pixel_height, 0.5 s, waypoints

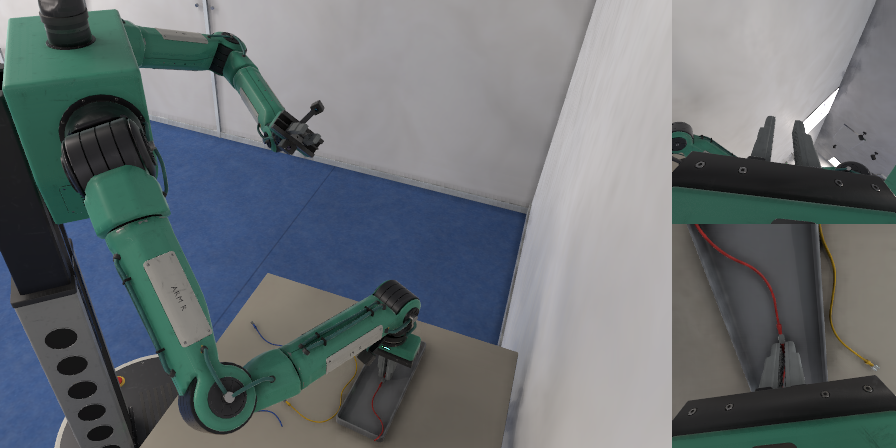R 140 971 719, 1 100 1, -89 0 45, 4. L -35 566 999, 32 -48 -81, -78 -62 6, 22. Camera 988, 2 63 78, 100 -3 0

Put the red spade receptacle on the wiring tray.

R385371016501500500511 L308133421500499500500
